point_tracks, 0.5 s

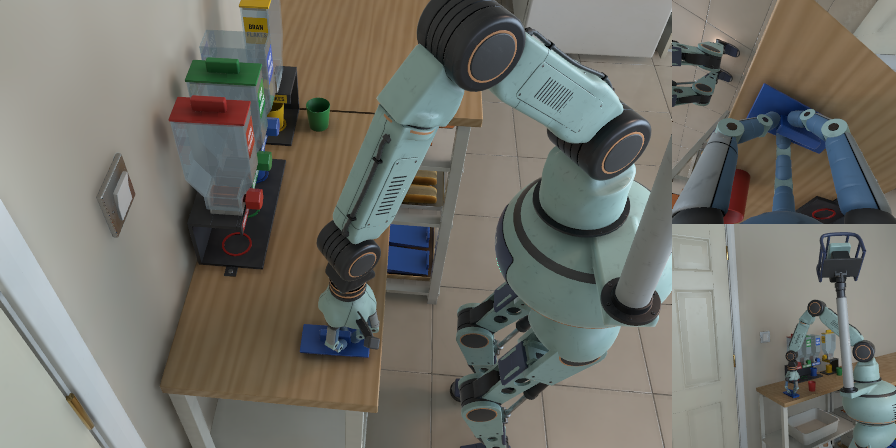R 19 198 1177, 0 65 76, -100 -7 6, 12, tips 0 -13 146, 12 7 147, -12 6 146. Base. Camera 1878, -1 -64 -76
0: (346.4, 296.9, 1.086)
1: (354.5, 335.7, 1.177)
2: (336.7, 334.3, 1.178)
3: (0.000, -0.013, 0.146)
4: (0.012, 0.007, 0.147)
5: (-0.012, 0.006, 0.146)
base: (0.000, 0.000, 0.000)

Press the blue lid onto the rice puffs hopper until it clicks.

0: (344.9, 266.6, 1.051)
1: (350.0, 308.8, 1.142)
2: (338.4, 307.9, 1.143)
3: (0.000, 0.002, 0.138)
4: (-0.010, -0.005, 0.132)
5: (0.010, -0.005, 0.132)
